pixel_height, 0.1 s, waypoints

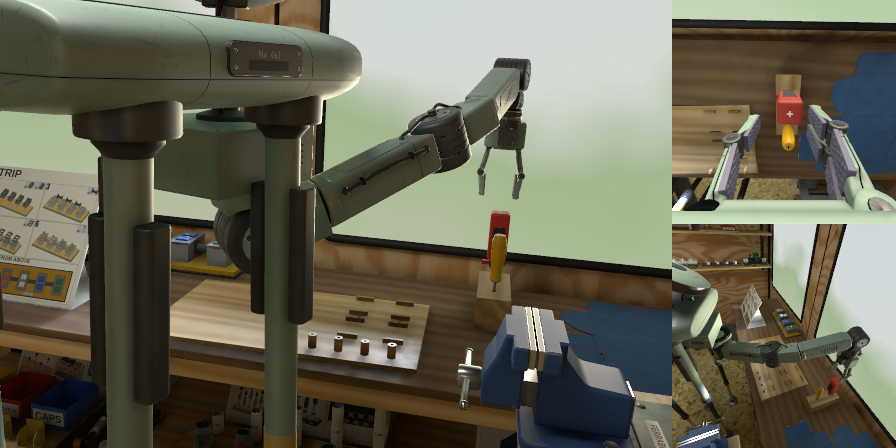R 371 251 1394, 0 100 0, 97 0 -23, 60. Base. Camera 529, 1 24 97, 100 -4 0

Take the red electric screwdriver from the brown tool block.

R498188277500500500500 B500499500
